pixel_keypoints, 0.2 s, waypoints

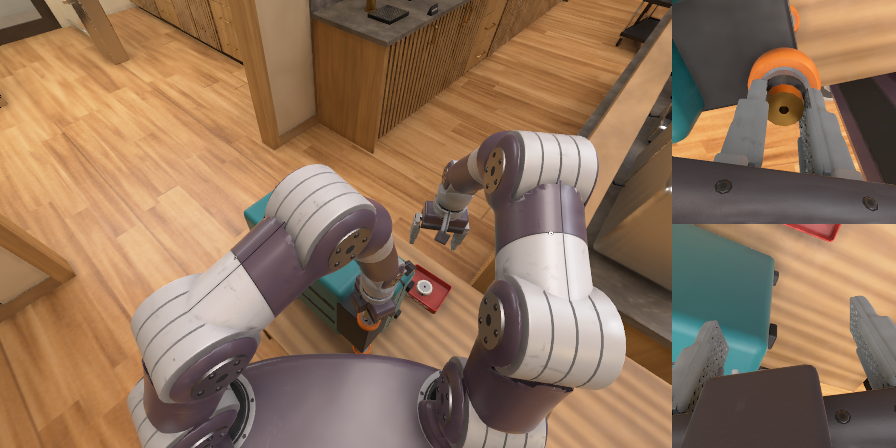R 250 42 788, 0 60 80, 98 14 -10, 94. L 81 211 729, -1 60 80, 40 73 -55, 26. Base. Camera 1042, 0 -60 -80

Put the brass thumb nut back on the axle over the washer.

R609479500573518500618528499 L538599501533637510533624492 B500500500
